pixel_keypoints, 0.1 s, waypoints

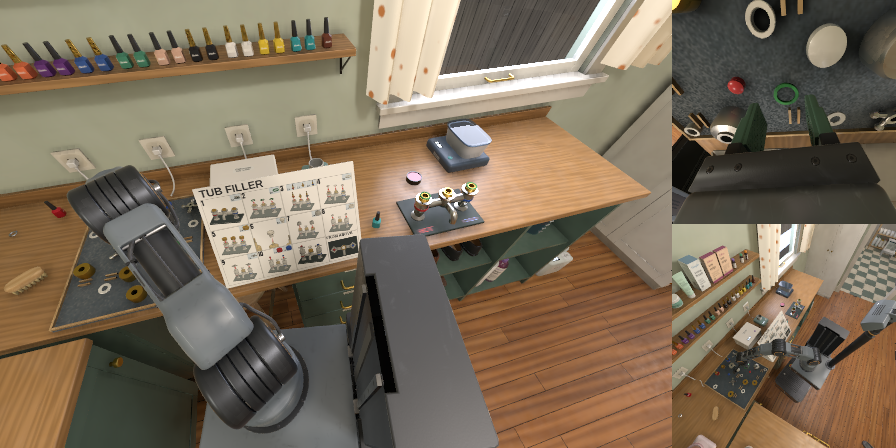R -524 44 834, 1 62 79, -37 -73 58, 49. Base. Head -95 52. Camera 740, 0 -62 -79

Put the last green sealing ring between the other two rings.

R311484506333533506333508506 B500500499 E501500
